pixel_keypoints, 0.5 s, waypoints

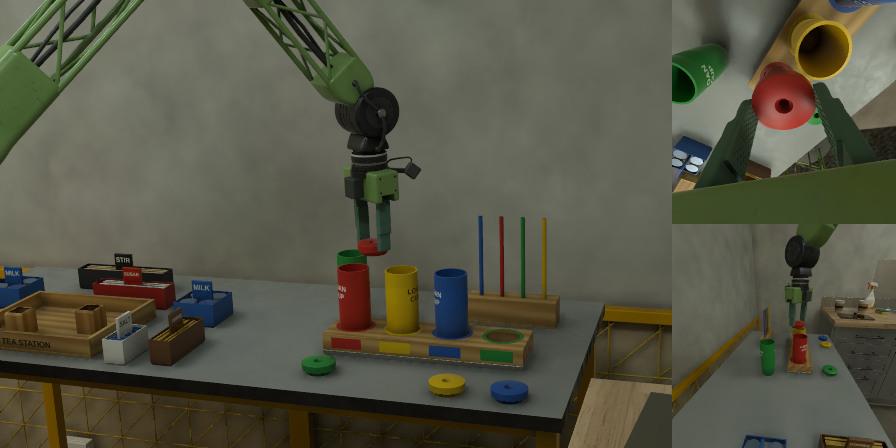R 68 37 1851, 6 97 24, 51 18 -84, 56. Base. Camera 675, -5 -97 -24

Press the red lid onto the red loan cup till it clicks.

R512444502506535499524547504 B500500500
